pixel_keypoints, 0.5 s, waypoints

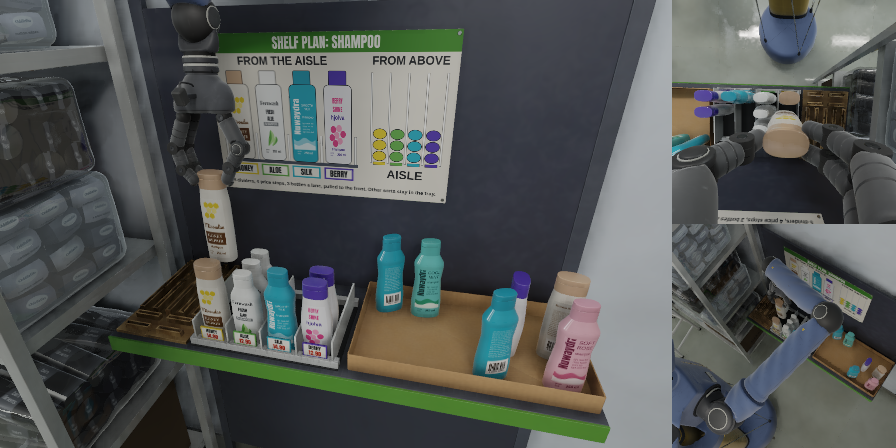R -234 -95 763, 0 94 33, -96 -9 26, 41, tips 0 -32 176, 15 30 178, -15 31 178. Base. Camera 605, -2 -89 -45

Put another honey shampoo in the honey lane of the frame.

R374412561391501565370498557t500529489i500477492m500475492 B500500500
